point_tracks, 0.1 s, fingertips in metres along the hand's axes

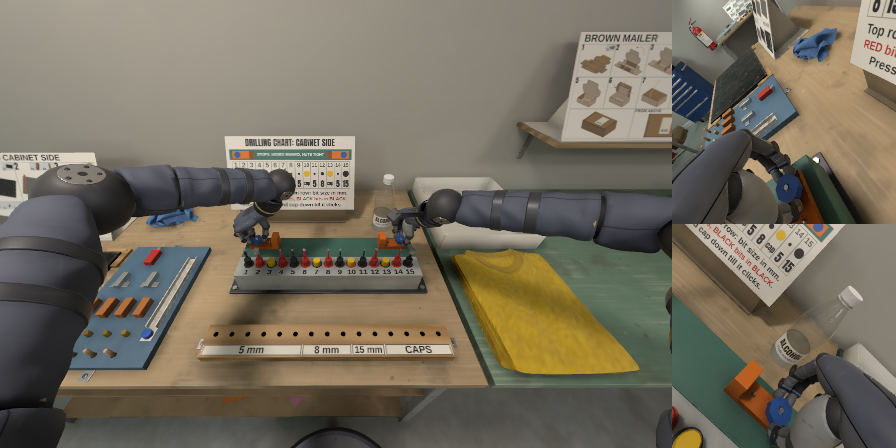R 195 44 674, 0 75 66, -17 -65 74, 23, tips 14 28 124, 24 66 125, 6 65 125, -10 40 59, -21 40 53. L -237 44 673, 0 75 66, 100 1 0, 23, tips 16 -27 124, 24 -65 125, 6 -66 125, -10 -40 60, -21 -40 54. Base. Camera 582, 0 -75 -66
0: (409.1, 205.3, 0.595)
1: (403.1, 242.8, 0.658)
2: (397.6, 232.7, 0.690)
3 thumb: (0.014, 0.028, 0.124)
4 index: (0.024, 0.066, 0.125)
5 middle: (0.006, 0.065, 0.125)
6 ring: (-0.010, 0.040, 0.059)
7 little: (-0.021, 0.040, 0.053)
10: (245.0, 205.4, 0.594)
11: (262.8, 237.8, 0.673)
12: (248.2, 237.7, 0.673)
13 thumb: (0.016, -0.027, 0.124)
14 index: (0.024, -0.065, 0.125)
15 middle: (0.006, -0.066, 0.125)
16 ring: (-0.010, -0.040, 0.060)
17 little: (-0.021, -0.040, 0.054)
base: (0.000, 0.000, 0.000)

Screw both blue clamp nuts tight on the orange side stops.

0: (408.6, 205.2, 0.595)
1: (399.8, 240.8, 0.664)
2: (400.2, 234.4, 0.685)
3 thumb: (0.017, 0.042, 0.120)
4 index: (0.022, 0.058, 0.123)
5 middle: (0.006, 0.059, 0.123)
6 ring: (-0.010, 0.041, 0.057)
10: (244.8, 205.2, 0.593)
11: (259.4, 238.9, 0.668)
12: (251.5, 236.1, 0.677)
13 thumb: (0.017, -0.043, 0.120)
14 index: (0.023, -0.056, 0.123)
15 middle: (0.006, -0.058, 0.122)
16 ring: (-0.010, -0.041, 0.058)
17 little: (-0.021, -0.041, 0.053)
